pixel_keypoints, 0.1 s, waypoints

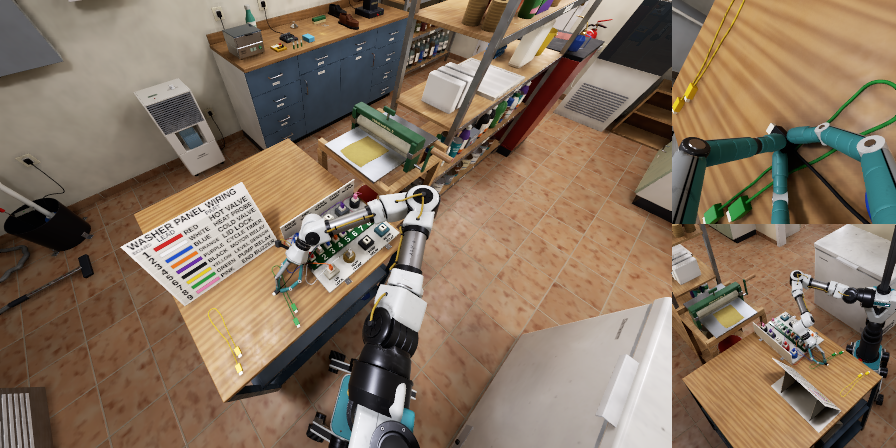R -221 249 902, -48 83 29, 47 -4 88, 6, tips 0 -5 198, 11 4 199, -12 3 199. Base. Head -71 56. Camera 902, 0 -56 -83

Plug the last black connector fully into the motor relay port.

R457547459442585467444583457t500512495i480491492m521493492 B500500500 E501500
